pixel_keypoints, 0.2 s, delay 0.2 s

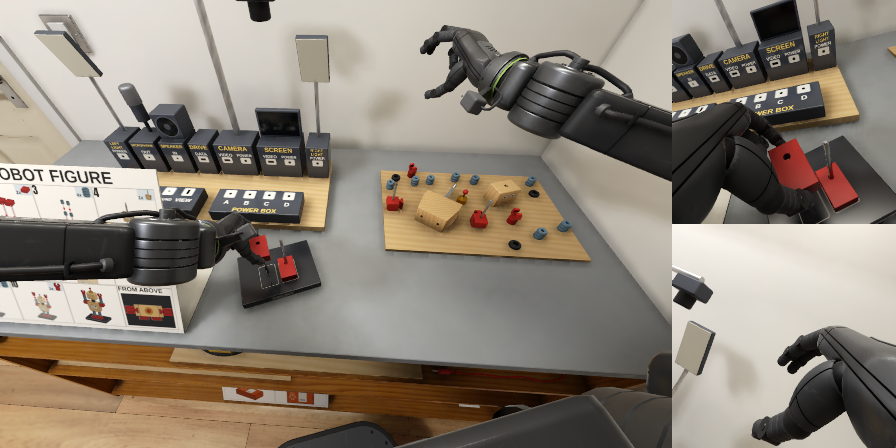R 158 -258 455, -44 -11 89, -8 -98 -16, 57, tips 13 4 105, 20 74 105, 5 74 105, -8 33 55, -18 33 50. L -144 43 496, 38 51 77, 32 72 -62, 30, tips 13 -9 105, 13 -66 105, 5 -38 53, -9 -36 47, -18 -35 43. Base. Head -12 48. Camera 1344, 0 -67 -74

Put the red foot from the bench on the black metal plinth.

R661216501593309501592232499t500499500i500500500m500500500r500500500l499500500 L382508577427563574424543552t501484498i501515498m500500500r500500500l500500500 B500500500
